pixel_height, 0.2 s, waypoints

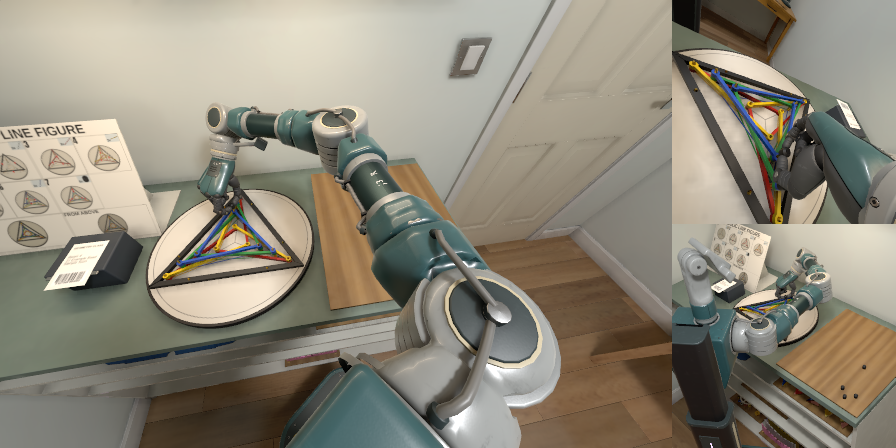R -289 459 421, -1 100 -4, -36 -4 -93, 3, tips 18 33 106, 19 58 108, 7 45 63, -10 43 56, -22 42 51. Base. Head -45 51. Camera 520, 0 78 62, 100 0 0

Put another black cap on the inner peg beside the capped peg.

R231209058500499500497t500503498i501495497m500500500r500499500l500500500 B500500500 E501500
